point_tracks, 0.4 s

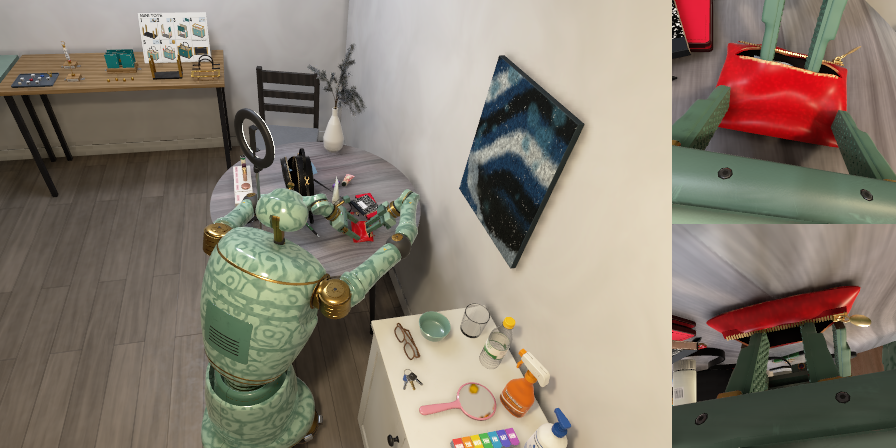R 141 12 1888, -73 51 44, 4 68 -73, 30. L 85 21 1889, 73 48 49, 4 68 -73, 93. Base. Camera 1306, 5 -74 -68
0: (390.6, 210.9, 1.834)
1: (367.7, 221.8, 1.906)
2: (368.7, 229.8, 1.870)
10: (334.4, 214.1, 1.831)
11: (356.1, 237.3, 1.848)
12: (354.1, 218.9, 1.931)
base: (0.000, 0.000, 0.000)

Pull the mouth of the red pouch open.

0: (388.6, 213.0, 1.834)
1: (366.3, 222.3, 1.913)
2: (366.1, 230.8, 1.874)
10: (334.5, 215.7, 1.837)
11: (355.5, 239.4, 1.856)
12: (353.7, 220.6, 1.939)
